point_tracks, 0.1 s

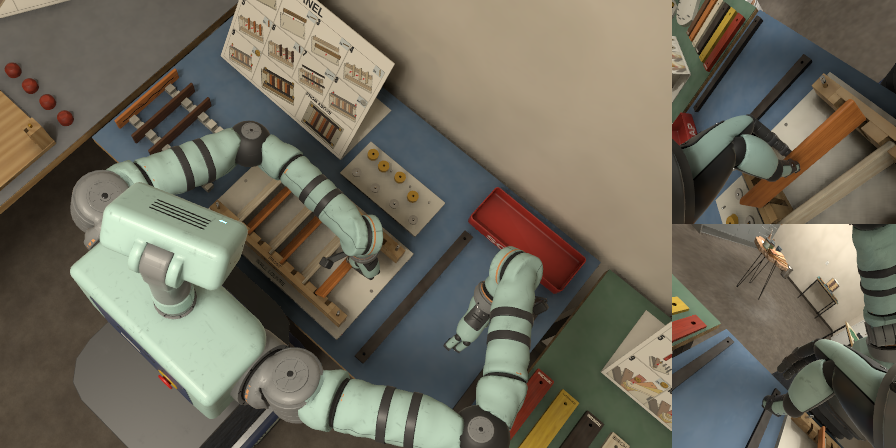R 245 214 1269, -5 31 95, -67 70 -27, 35, tips 13 15 104, 18 63 105, 3 63 106. L 38 86 1441, -39 -5 92, -68 -66 -32, 0, tips 13 -30 105, 14 -46 106, 5 -37 55. Base. Camera 2305, 5 -32 -95
0: (478.2, 323.1, 1.156)
1: (470.6, 323.1, 1.277)
2: (453.1, 344.2, 1.262)
3: (0.013, 0.015, 0.104)
4: (0.018, 0.063, 0.105)
5: (0.003, 0.063, 0.106)
10: (376.6, 268.3, 1.331)
11: (349.1, 259.4, 1.438)
12: (355.3, 265.2, 1.445)
13: (0.013, -0.030, 0.105)
14: (0.014, -0.046, 0.106)
15: (0.005, -0.037, 0.055)
base: (0.000, 0.000, 0.000)

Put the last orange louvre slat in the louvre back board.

0: (478.1, 323.0, 1.156)
1: (470.7, 323.0, 1.277)
2: (453.1, 344.3, 1.262)
3: (0.012, 0.015, 0.104)
5: (0.003, 0.064, 0.106)
10: (376.1, 268.6, 1.337)
11: (348.6, 260.0, 1.444)
12: (354.8, 265.7, 1.451)
13: (0.015, -0.038, 0.103)
14: (0.014, -0.039, 0.104)
